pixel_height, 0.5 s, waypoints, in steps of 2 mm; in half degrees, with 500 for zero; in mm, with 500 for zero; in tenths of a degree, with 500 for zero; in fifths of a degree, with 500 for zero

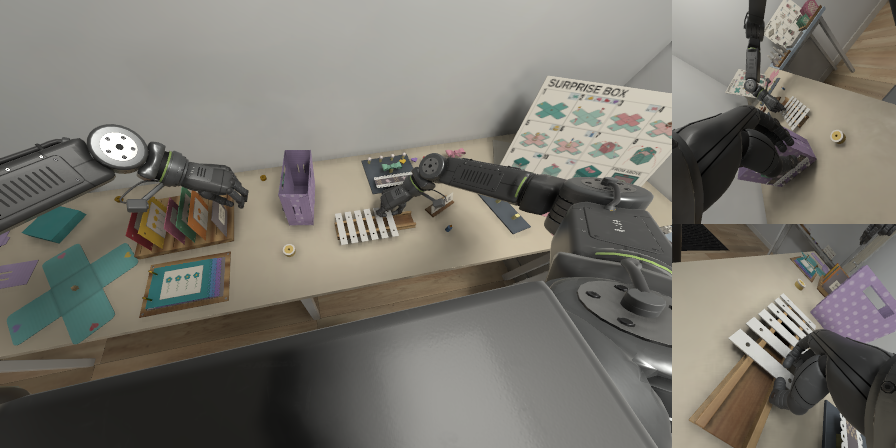R 168 607 380, 0 100 -1, -98 0 -19, 8, tips 14 25 91, 15 53 91, 5 38 53, -8 34 49, -18 34 44. L -228 415 293, 12 99 13, -99 12 -4, 11, tips 12 -27 104, 20 -52 105, 5 -51 105, -8 -34 55, -18 -33 50. Base. Head -12 60. Camera 1419, 0 87 50, 100 0 0

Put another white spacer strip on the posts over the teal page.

R379210429508500502492t501509497i502491496m500500499r499501499l500501499 L234202502500500500501t500500500i500500500m500500500r500500500l501500499 B500500500 E500500
